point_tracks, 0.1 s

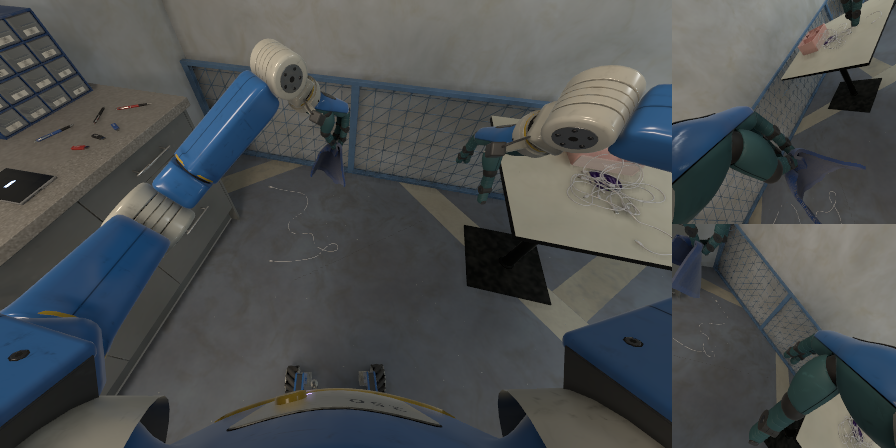R 278 -97 508, 0 60 80, -1 -80 60, 96, tips 15 -12 123, 21 106 124, 4 106 125. L -2 -195 600, 4 57 82, -69 61 -39, 0, tips 17 -42 122, 22 -56 126, 3 -52 123. Base. Camera 1472, 0 -60 -80
0: (502.8, 121.1, 0.412)
1: (481.5, 196.5, 0.473)
2: (462.0, 157.3, 0.543)
3: (0.015, -0.012, 0.123)
4: (0.021, 0.106, 0.124)
5: (0.004, 0.106, 0.125)
10: (331.6, 92.3, 0.501)
11: (331.1, 144.2, 0.596)
12: (336.8, 140.2, 0.604)
13: (0.017, -0.042, 0.122)
14: (0.022, -0.056, 0.126)
15: (0.003, -0.052, 0.123)
base: (0.000, 0.000, 0.000)

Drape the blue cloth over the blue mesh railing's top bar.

0: (503.8, 121.5, 0.412)
1: (482.3, 196.8, 0.473)
2: (462.8, 157.5, 0.543)
10: (332.6, 92.2, 0.501)
11: (331.9, 144.1, 0.595)
12: (337.6, 140.1, 0.603)
13: (0.020, -0.072, 0.106)
14: (0.019, -0.030, 0.113)
15: (0.004, -0.043, 0.119)
